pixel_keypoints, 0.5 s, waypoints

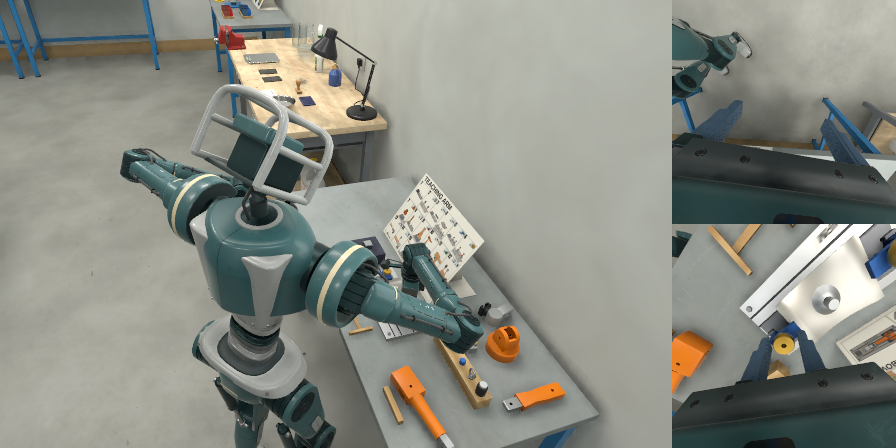R 222 249 1448, -4 78 63, 17 -61 77, 37. L -311 49 1567, -4 78 62, -17 -62 77, 110. Base. Camera 1956, 5 -78 -62

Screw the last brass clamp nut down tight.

R574575500576621507561609493 L406478500
